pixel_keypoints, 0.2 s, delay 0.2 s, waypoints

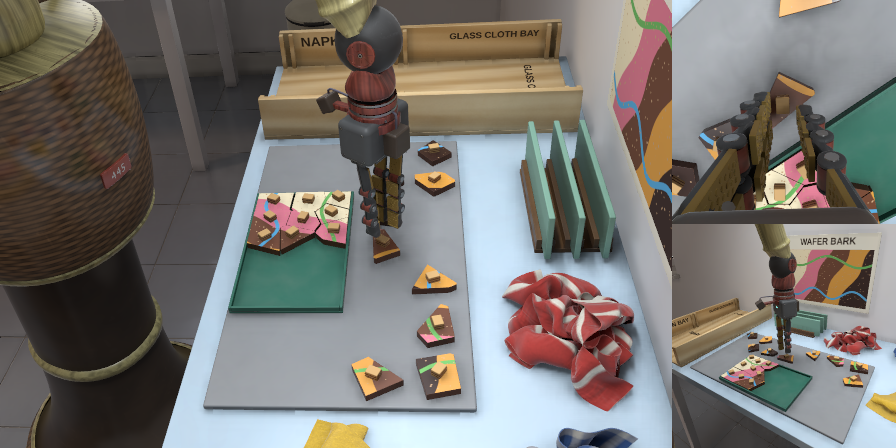R 63 -9 1099, 9 77 63, -64 53 -56, 22. Camera 768, -9 -77 -64

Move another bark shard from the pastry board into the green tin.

R538388501551480501534502501
